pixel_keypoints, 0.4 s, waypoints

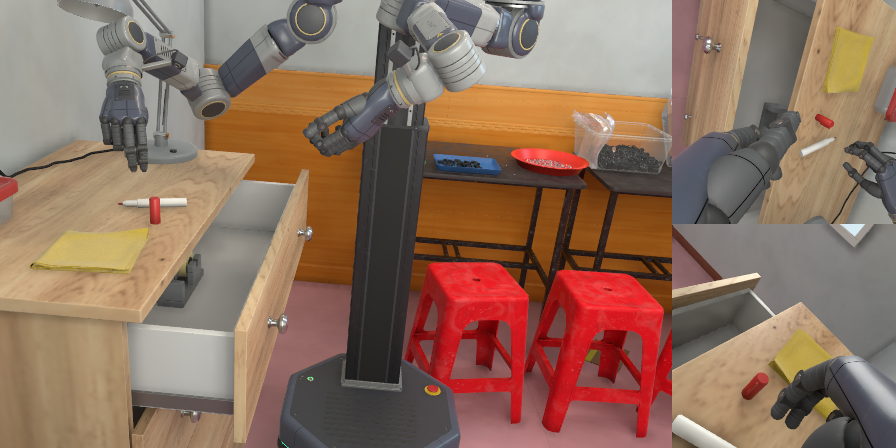R -355 -114 1143, 0 95 33, 24 32 -92, 34, tips 15 22 124, 23 71 125, 6 72 125, -10 40 66, -21 39 60. L -34 -191 1022, -81 -29 50, 30 -95 -7, 0, tips 65 -96 80, 23 -80 105, 5 -84 111, -13 -78 106, -32 -69 91. Camera 1371, 6 -93 -36

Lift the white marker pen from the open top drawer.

R296305500304400498303409502t500500500i500500500m500500500r500500500l500500500 L512369512463302499457317500t500500500i500500500m500500500r500500500l500500500
